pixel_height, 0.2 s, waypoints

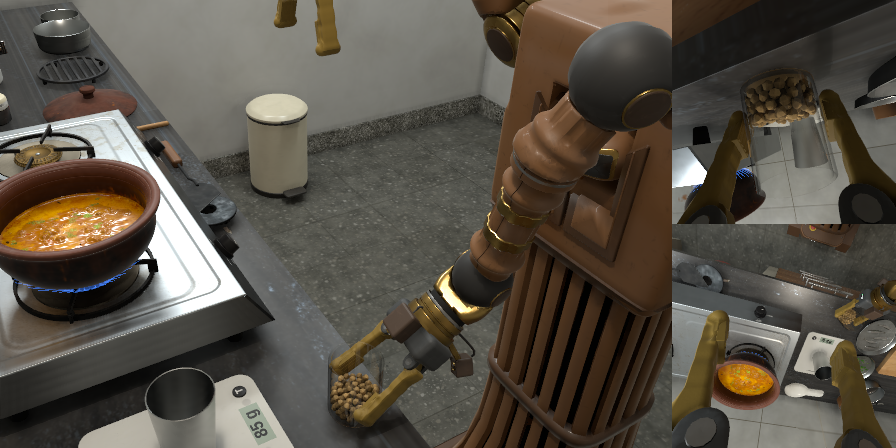R -33 270 815, 0 100 0, 50 0 -87, 100. L 36 635 560, -72 64 -27, 35 0 -94, 67. Camera 670, 1 57 82, 100 -2 0

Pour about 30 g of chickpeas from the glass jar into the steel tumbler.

R305029401500500500500 L354387036500500500492
